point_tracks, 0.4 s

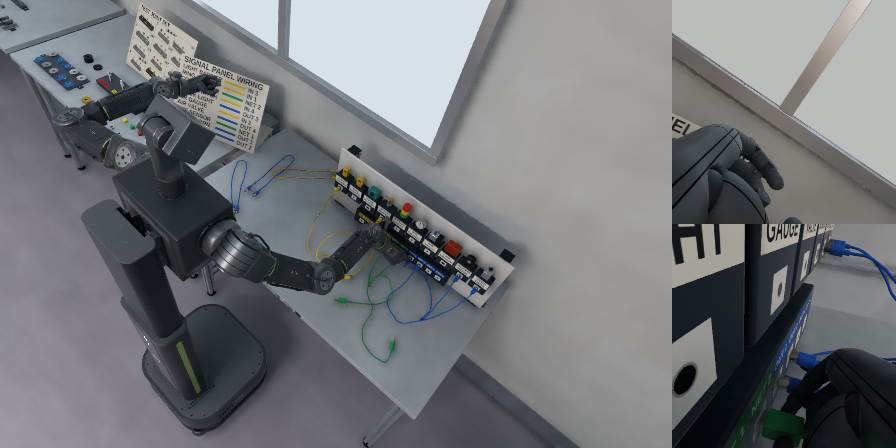R 241 117 1637, 27 21 94, 72 60 -34, 6, tips 11 27 89, 15 52 93, 5 37 53, -8 35 47, -18 35 43. L -414 -482 1558, 92 32 23, -12 79 -61, 14, tips 14 -21 90, 14 -58 91, 5 -37 62, -9 -33 56, -18 -33 50. Base. Camera 1390, 13 -60 -79
0: (394.8, 249.2, 1.524)
1: (396.6, 252.1, 1.642)
2: (401.8, 256.3, 1.633)
3: (0.011, 0.027, 0.089)
4: (0.015, 0.052, 0.093)
5: (0.005, 0.037, 0.053)
6: (-0.008, 0.035, 0.047)
7: (-0.018, 0.035, 0.043)
10: (185.6, 74.5, 1.530)
11: (217.8, 90.9, 1.548)
12: (220.5, 85.3, 1.568)
13: (0.014, -0.021, 0.090)
14: (0.014, -0.058, 0.091)
15: (0.005, -0.037, 0.062)
16: (-0.009, -0.033, 0.056)
17: (-0.018, -0.033, 0.050)
base: (0.000, 0.000, 0.000)

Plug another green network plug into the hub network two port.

0: (394.0, 248.8, 1.519)
1: (394.6, 250.7, 1.638)
2: (402.6, 257.2, 1.624)
3: (0.016, 0.015, 0.091)
4: (0.014, 0.058, 0.091)
5: (0.005, 0.037, 0.061)
6: (-0.008, 0.034, 0.053)
7: (-0.018, 0.033, 0.048)
10: (185.5, 74.6, 1.529)
11: (217.7, 91.0, 1.547)
12: (220.3, 85.3, 1.568)
13: (0.014, -0.021, 0.091)
15: (0.005, -0.037, 0.063)
